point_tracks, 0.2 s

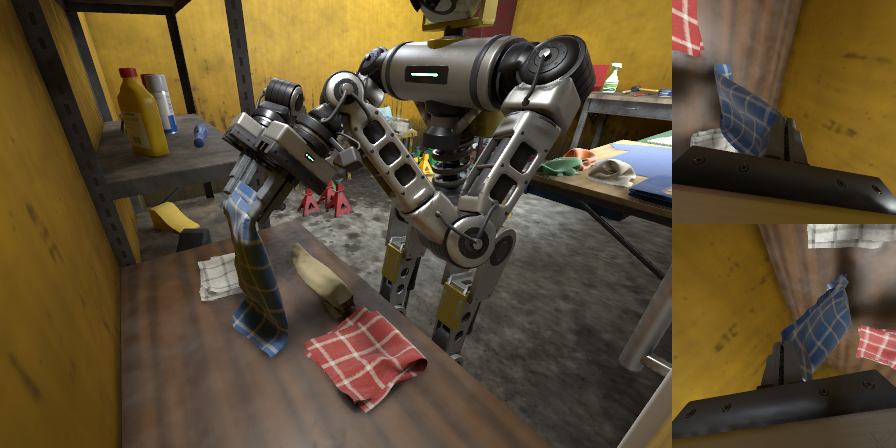R -179 -61 558, -38 88 -28, 69 47 55, 3. L -112 -16 466, -58 81 -2, -60 -45 -66, 3. Base. Camera 1269, -2 -89 -46
0: (263.2, 133.4, 0.591)
1: (227.1, 184.9, 0.551)
2: (238.2, 191.8, 0.564)
10: (306.1, 145.6, 0.468)
11: (252.2, 208.3, 0.459)
12: (264.0, 215.5, 0.474)
base: (0.000, 0.000, 0.000)

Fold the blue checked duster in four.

0: (254.3, 129.6, 0.580)
1: (215.4, 180.7, 0.539)
2: (225.5, 187.4, 0.550)
10: (295.8, 141.2, 0.457)
11: (238.6, 203.9, 0.445)
12: (250.0, 211.4, 0.459)
